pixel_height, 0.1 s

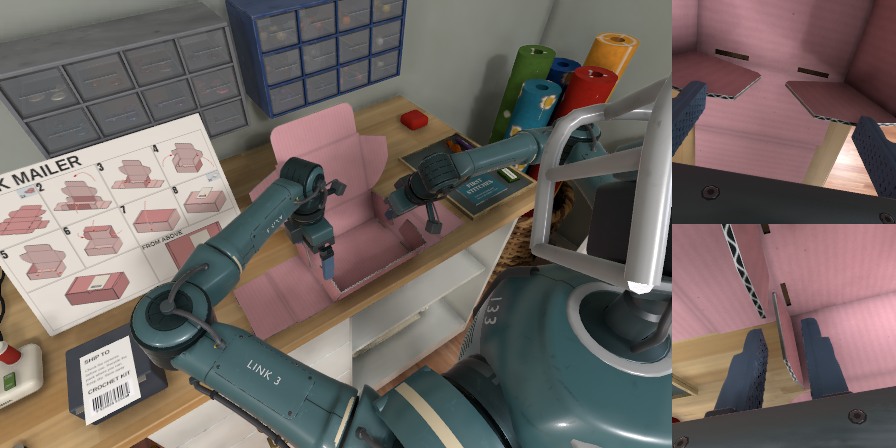R 121 622 611, -26 88 39, -85 -1 -53, 26. L -69 605 473, 2 100 -1, 54 -2 -84, 108. Base. Camera 706, -3 73 68, 100 4 0

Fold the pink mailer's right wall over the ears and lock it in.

R400199123500500499518 L313259083502500502501 B500500500
